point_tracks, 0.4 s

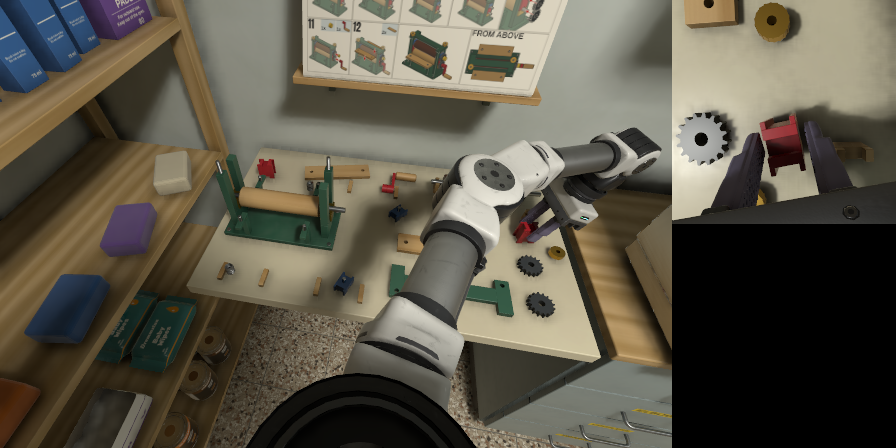R 432 11 734, -34 61 72, 1 -76 65, 35. Base. Head 10 50. Camera 604, 0 -65 -76
0: (576.0, 191.4, 0.648)
1: (534.2, 237.7, 0.716)
2: (524.9, 218.5, 0.752)
base: (0.000, 0.000, 0.000)
head: (0.183, 0.868)

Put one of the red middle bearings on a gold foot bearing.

0: (575.9, 191.3, 0.648)
1: (531.2, 231.5, 0.728)
2: (527.7, 224.4, 0.741)
head: (0.181, 0.868)
